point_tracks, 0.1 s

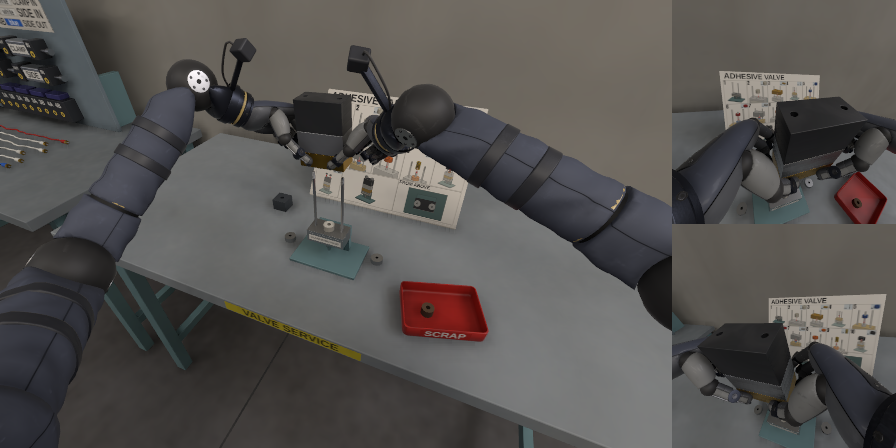R 7 -123 580, -65 39 66, 39 -57 72, 26, tips 15 18 124, 16 73 126, 7 45 63, -10 43 56, -22 41 51. L -41 -135 597, 65 73 23, -39 57 -72, 26, tips 15 -18 124, 15 -72 126, 6 -45 62, -10 -43 56, -22 -42 50. Base. Head 16 39. Camera 536, 0 -78 -63
0: (389.1, 115.3, 0.501)
1: (333.9, 160.9, 0.563)
2: (343.5, 150.3, 0.596)
3: (0.015, 0.018, 0.124)
4: (0.016, 0.073, 0.126)
5: (0.007, 0.045, 0.063)
6: (-0.010, 0.043, 0.056)
7: (-0.022, 0.041, 0.051)
10: (268.2, 98.6, 0.570)
11: (307.3, 156.0, 0.581)
12: (318.1, 145.9, 0.614)
13: (0.015, -0.018, 0.124)
14: (0.015, -0.072, 0.126)
15: (0.006, -0.045, 0.062)
16: (-0.010, -0.043, 0.056)
17: (-0.022, -0.042, 0.050)
base: (0.000, 0.000, 0.000)
head: (0.281, 0.680)

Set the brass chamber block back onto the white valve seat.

0: (389.6, 120.5, 0.508)
1: (336.5, 162.9, 0.576)
2: (342.8, 155.6, 0.598)
3: (0.017, 0.046, 0.117)
4: (0.019, 0.045, 0.117)
6: (-0.010, 0.042, 0.056)
7: (-0.021, 0.041, 0.051)
10: (268.9, 102.5, 0.575)
11: (309.6, 157.5, 0.592)
12: (316.8, 150.5, 0.615)
13: (0.018, -0.046, 0.117)
14: (0.019, -0.043, 0.117)
17: (-0.022, -0.042, 0.051)
